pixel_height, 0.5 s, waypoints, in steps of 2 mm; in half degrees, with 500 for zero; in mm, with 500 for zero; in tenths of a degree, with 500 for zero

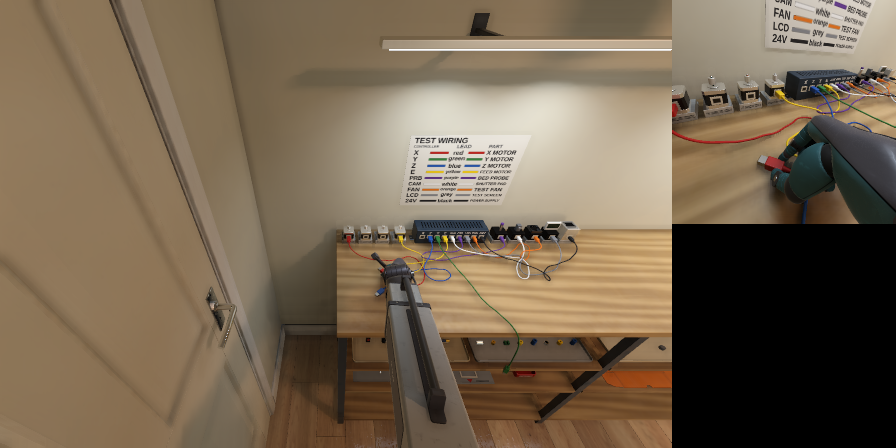R 185 840 737, -34 86 37, 74 0 67, 0, tips 16 37 121, 16 63 122, 6 33 81, -8 30 73, -17 31 64. Base. Camera 1704, 0 64 77, 100 0 0

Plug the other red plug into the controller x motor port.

R385271434t500507498i501493499m500498492r500498493l501499495 B500500500
